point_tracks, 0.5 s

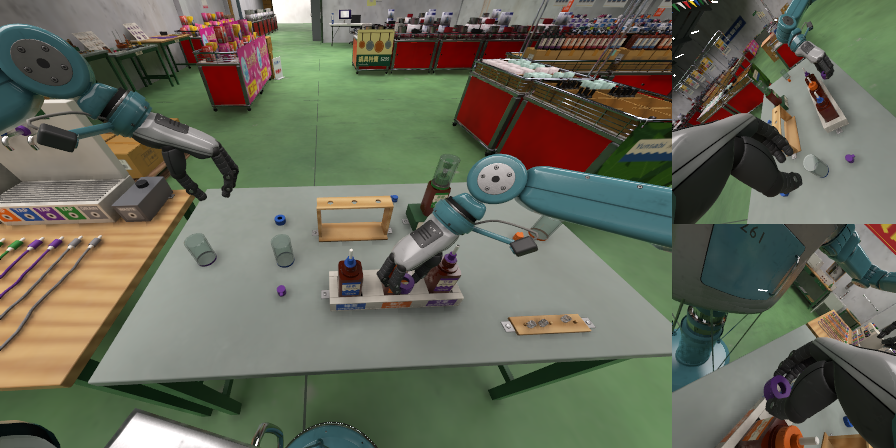R 130 109 425, -1 71 70, -95 21 -22, 28, tips 15 25 124, 25 67 126, 6 68 125. L -227 -61 414, 0 72 70, -92 27 -28, 26, tips 15 -26 125, 23 -67 125, 6 -67 125. Base. Head 12 45. Camera 1340, 0 -71 -70
0: (421.1, 238.6, 0.340)
1: (414.6, 277.1, 0.430)
2: (392.3, 283.9, 0.419)
3: (0.015, 0.025, 0.124)
4: (0.025, 0.067, 0.126)
5: (0.006, 0.068, 0.125)
10: (180.9, 123.6, 0.330)
11: (198.6, 193.0, 0.408)
12: (225.1, 187.4, 0.420)
13: (0.015, -0.026, 0.125)
14: (0.023, -0.067, 0.125)
15: (0.006, -0.067, 0.125)
base: (0.000, 0.000, 0.000)
head: (0.210, 0.778)

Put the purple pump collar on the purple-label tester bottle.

0: (478.1, 190.8, 0.339)
1: (454.6, 238.4, 0.430)
2: (444.4, 246.3, 0.417)
3: (0.016, 0.041, 0.121)
4: (0.023, 0.058, 0.124)
5: (0.006, 0.061, 0.123)
10: (180.8, 123.3, 0.330)
11: (198.5, 192.9, 0.407)
12: (225.1, 187.2, 0.420)
